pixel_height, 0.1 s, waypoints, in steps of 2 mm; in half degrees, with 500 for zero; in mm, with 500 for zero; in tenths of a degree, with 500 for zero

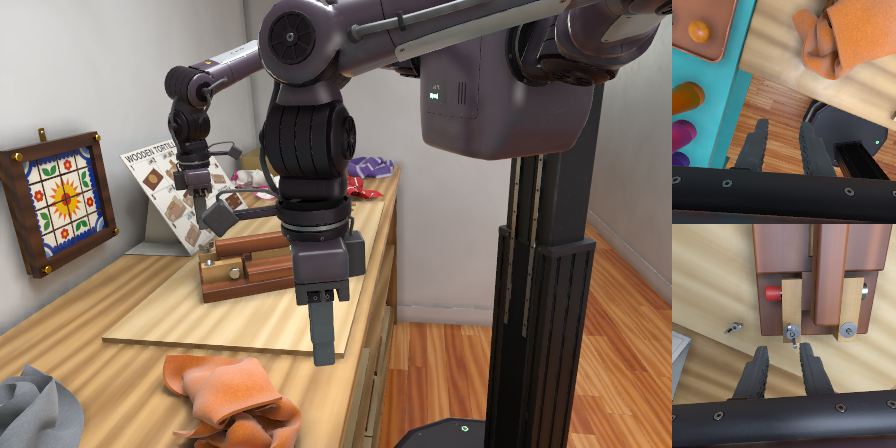R -305 314 978, -1 100 0, 37 0 -93, 30. L -26 270 420, 0 100 0, -12 0 99, 31. Base. Camera 1279, -1 32 95, 100 4 0

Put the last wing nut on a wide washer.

R200218483500466500500 L319341505500501500500 B500500500
